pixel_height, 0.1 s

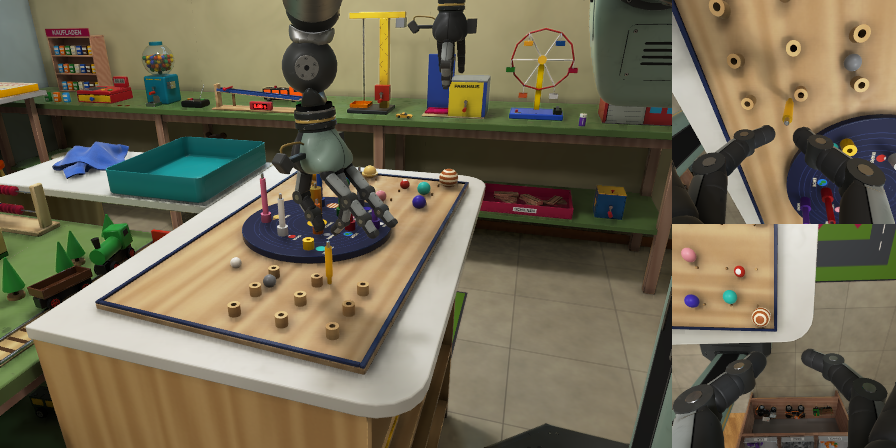R 253 184 1252, 0 100 0, 29 0 96, 31, tips 0 -25 145, 23 102 129, 0 23 146, -23 102 129. L -23 319 743, 7 100 -6, -78 9 62, 15, tips 0 17 144, 23 -102 129, 0 -16 147, -23 -103 129. Base. Camera 435, -1 40 92, 100 3 0

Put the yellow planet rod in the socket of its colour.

R446079251500500500499t500500500i500500500m500500500r500500500 L327227108t500500500i500500500m500500500r500501500 B500500500
